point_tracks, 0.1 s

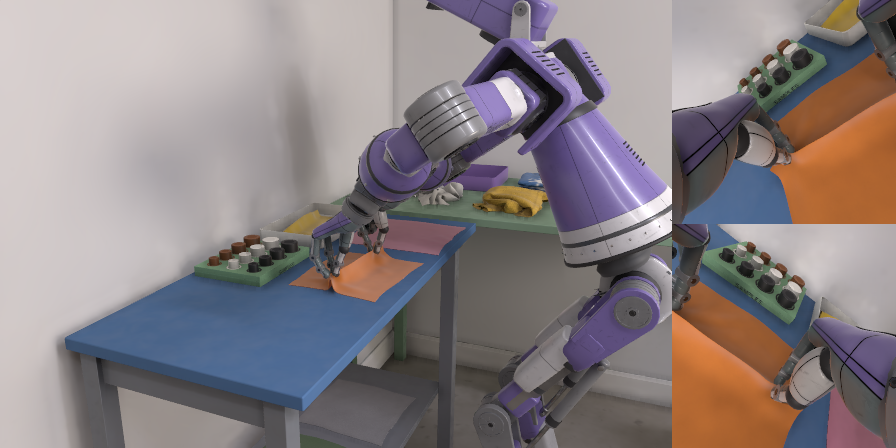R 77 53 1437, 2 96 27, -90 -11 42, 0, tips 15 31 124, 18 44 123, 6 45 63, -11 43 56. L 0 94 1297, 2 96 27, 86 12 -49, 0, tips 12 -47 124, 21 -56 127, 5 -63 124, -13 -53 122. Base. Camera 484, -2 -96 -27
0: (368.7, 194.8, 1.404)
1: (372.9, 246.8, 1.432)
2: (364.8, 245.7, 1.441)
3: (0.015, 0.031, 0.124)
4: (0.018, 0.044, 0.123)
5: (0.006, 0.045, 0.063)
6: (-0.011, 0.043, 0.056)
10: (333.8, 212.3, 1.265)
11: (339.1, 269.6, 1.293)
12: (330.7, 268.0, 1.302)
13: (0.012, -0.047, 0.124)
14: (0.021, -0.056, 0.127)
15: (0.005, -0.063, 0.124)
16: (-0.013, -0.053, 0.122)
base: (0.000, 0.000, 0.000)

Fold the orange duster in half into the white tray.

0: (368.7, 191.7, 1.402)
1: (372.9, 243.8, 1.430)
2: (364.7, 242.8, 1.439)
3: (0.016, 0.045, 0.120)
4: (0.020, 0.033, 0.118)
5: (0.006, 0.044, 0.064)
10: (333.3, 208.9, 1.263)
11: (338.6, 266.3, 1.291)
12: (330.2, 264.7, 1.301)
13: (0.017, -0.062, 0.119)
14: (0.020, -0.040, 0.122)
15: (0.005, -0.061, 0.124)
16: (-0.013, -0.052, 0.122)
